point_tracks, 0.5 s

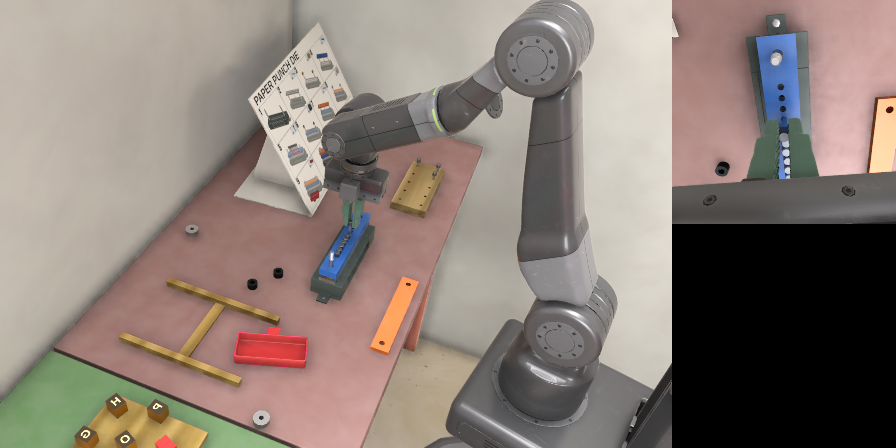R 30 -9 1258, -7 76 65, 93 29 -24, 8. Base. Camera 908, 7 -76 -65
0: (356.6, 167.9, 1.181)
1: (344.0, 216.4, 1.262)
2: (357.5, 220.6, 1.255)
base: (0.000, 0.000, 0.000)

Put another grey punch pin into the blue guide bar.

0: (356.0, 173.7, 1.189)
1: (345.3, 222.1, 1.269)
2: (354.9, 225.1, 1.264)
